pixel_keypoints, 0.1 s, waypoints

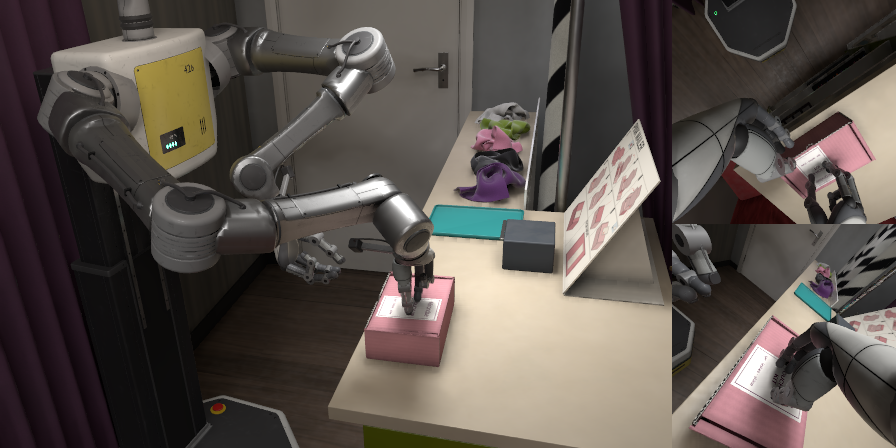R 140 145 1231, 7 91 40, 29 -40 87, 30, tips 15 28 134, 26 74 135, 6 74 135, -11 43 71. L -3 79 1247, 90 42 -9, 33 -81 -49, 14, tips 16 -35 134, 26 -66 136, 7 -66 135, -11 -44 71. Base. Camera 1581, -7 -91 -41

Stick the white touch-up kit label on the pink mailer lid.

R549530511547625510554603513t500499500i501502501m501502502r500500500 L442521500502548499495572501t500499500i500500500m500500500r500500500 B500500500
